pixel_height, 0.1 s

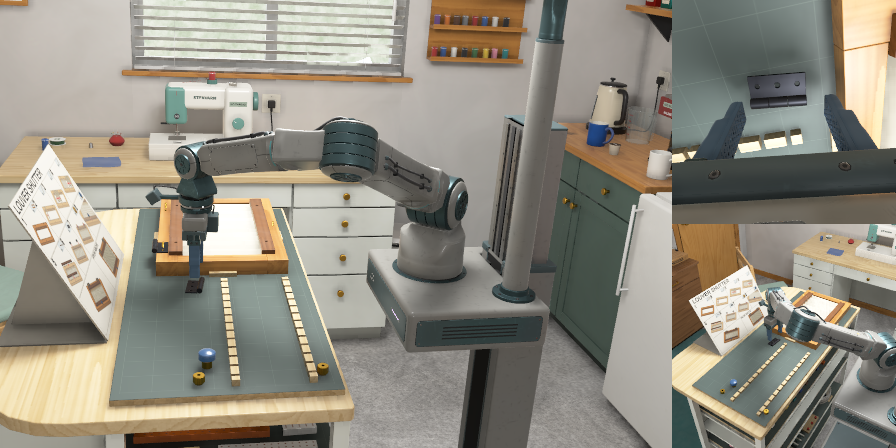R -256 646 1528, 0 100 0, -8 0 100, 70. Base. Camera 708, 2 33 94, 100 -6 0

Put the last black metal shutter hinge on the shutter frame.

R198268054500501500500 B500500500
